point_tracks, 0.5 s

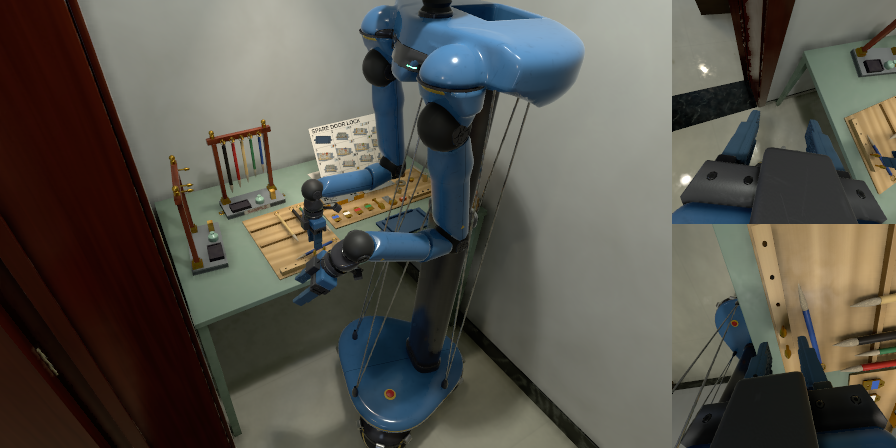R -77 64 1470, 0 79 61, -49 -53 69, 36. L -93 173 1065, -65 54 53, 0 -70 72, 62. Base. Camera 1851, -1 -79 -61
0: (312.8, 214.3, 1.396)
1: (317.6, 245.1, 1.450)
2: (310.6, 236.4, 1.489)
10: (329.0, 266.4, 1.002)
11: (300.7, 276.3, 1.095)
12: (298.7, 301.4, 1.036)
base: (0.000, 0.000, 0.000)

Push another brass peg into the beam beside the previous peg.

0: (312.3, 222.3, 1.415)
1: (317.3, 252.4, 1.469)
2: (310.4, 243.7, 1.508)
10: (329.0, 266.5, 1.002)
11: (300.6, 276.4, 1.094)
12: (298.7, 301.3, 1.036)
